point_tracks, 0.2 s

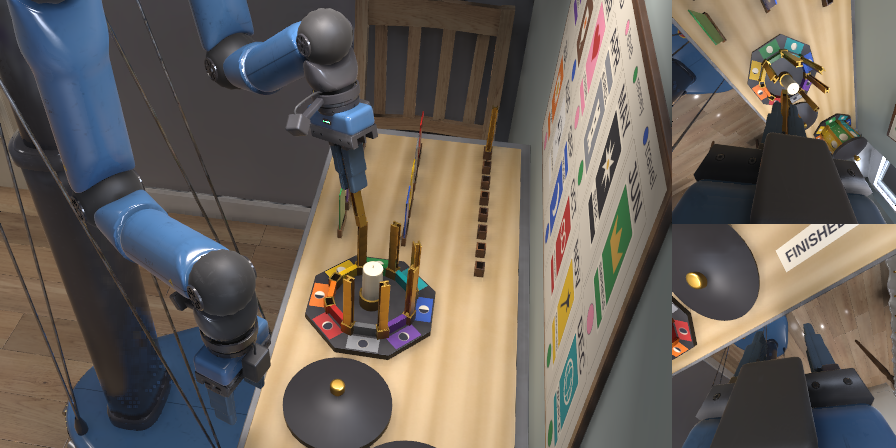R -127 228 1028, 0 72 69, -50 60 -63, 54. L 26 -65 1162, 18 85 50, 64 28 -72, 10. Base. Camera 989, 0 -72 -69
0: (230.1, 338.3, 0.945)
1: (254.8, 374.4, 1.051)
2: (222.5, 415.6, 1.004)
10: (337.7, 105.8, 1.102)
11: (358.9, 182.1, 1.151)
12: (345.7, 177.2, 1.173)
base: (0.000, 0.000, 0.000)

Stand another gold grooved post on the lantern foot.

0: (230.2, 338.6, 0.945)
1: (254.9, 374.6, 1.051)
2: (222.6, 415.8, 1.004)
10: (330.3, 140.2, 1.107)
11: (343.7, 210.7, 1.172)
12: (333.1, 207.0, 1.182)
